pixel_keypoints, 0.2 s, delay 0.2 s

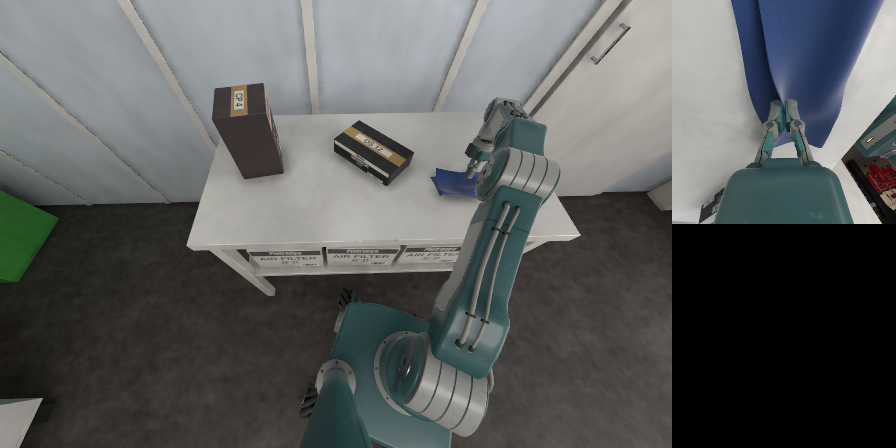R 454 -170 775, -4 70 71, 9 71 -69, 2. Base. Camera 625, 0 -48 -88

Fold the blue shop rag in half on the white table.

R650374499630423494632426503 B500500500
